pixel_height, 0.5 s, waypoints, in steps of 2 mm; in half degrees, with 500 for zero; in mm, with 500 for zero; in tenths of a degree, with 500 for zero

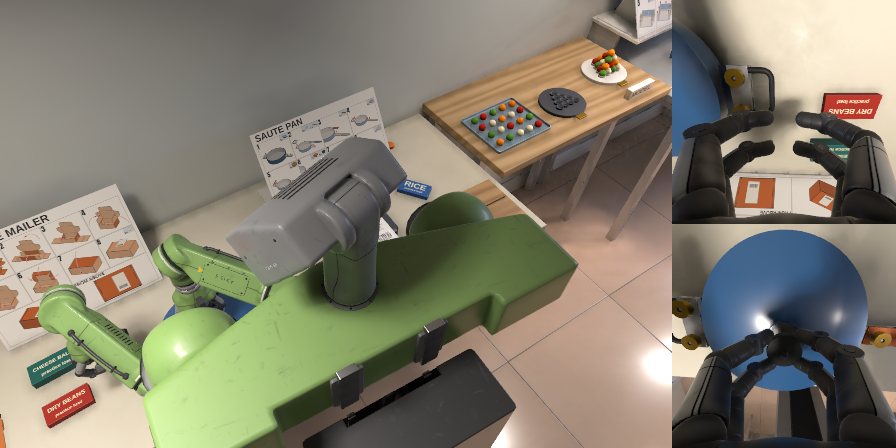R -359 1101 628, 0 100 0, 79 0 61, 21, tips 19 -18 147, 18 20 147, -18 18 146, -18 -17 146. L -560 1100 519, -2 100 4, -85 0 -53, 21, tips 18 19 130, 18 -18 130, -18 -17 130, -18 18 130. Base. Camera 2041, -3 77 64, 100 3 0

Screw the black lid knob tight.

R204316470500638500484t500512496i500482493m500487495r500516493 L109360471500500500501t500500500i500500500m500500500r500500500 B500500500
